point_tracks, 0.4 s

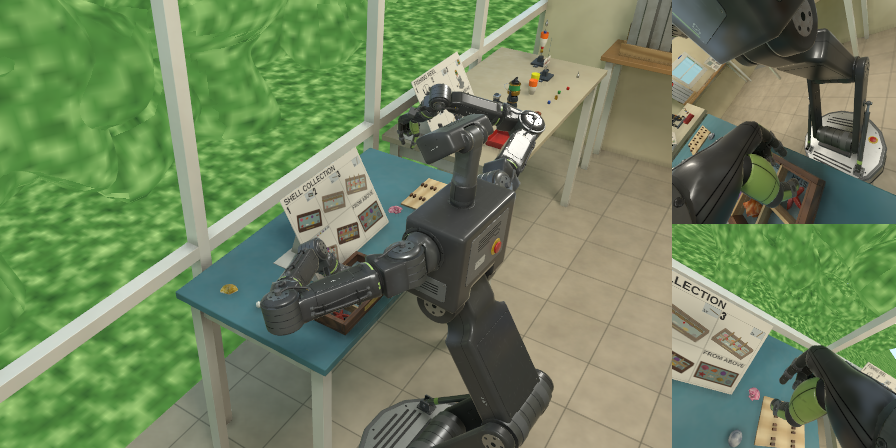R 237 -268 2236, 0 82 57, -66 -43 61, 13, tips 14 27 125, 15 66 126, 6 44 74, -10 40 66, -22 39 60. L 41 226 1933, -1 82 57, -96 16 -24, 22, tips 15 -21 124, 15 -73 125, 6 -44 74, -10 -40 66, -21 -39 59. Base. Camera 1398, 0 -82 -57
0: (409.1, 108.8, 2.167)
1: (410.4, 143.8, 2.226)
2: (403.1, 140.3, 2.246)
3: (0.014, 0.027, 0.125)
4: (0.015, 0.066, 0.126)
5: (0.006, 0.044, 0.074)
6: (-0.010, 0.040, 0.066)
7: (-0.022, 0.039, 0.060)
10: (350.2, 269.3, 1.864)
11: (342.5, 303.5, 1.928)
12: (356.4, 300.7, 1.938)
13: (0.015, -0.021, 0.124)
14: (0.015, -0.073, 0.125)
15: (0.006, -0.044, 0.074)
16: (-0.010, -0.040, 0.066)
17: (-0.021, -0.039, 0.059)
base: (0.000, 0.000, 0.000)

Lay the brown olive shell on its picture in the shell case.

0: (408.7, 108.8, 2.168)
1: (410.0, 143.8, 2.227)
2: (402.8, 140.3, 2.247)
7: (-0.021, 0.039, 0.060)
10: (349.9, 269.2, 1.865)
11: (342.2, 303.4, 1.929)
12: (356.1, 300.6, 1.939)
14: (0.015, -0.072, 0.125)
15: (0.006, -0.044, 0.073)
base: (-0.035, 0.025, 0.002)
